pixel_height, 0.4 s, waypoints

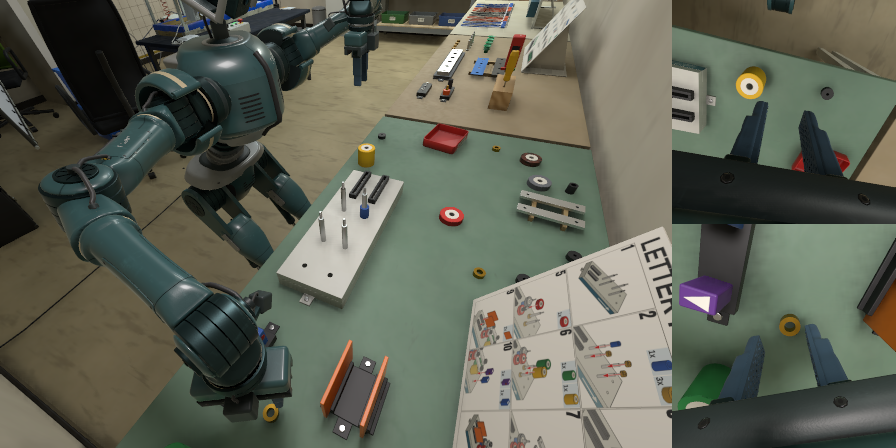R -132 485 134, -2 100 -1, 100 2 9, 40. L 56 309 900, 1 100 -1, 44 1 90, 31. Base. Camera 542, -3 70 71, 100 5 0

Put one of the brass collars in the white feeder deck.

R262406050499502499500 L359066242501500501500 B500500500
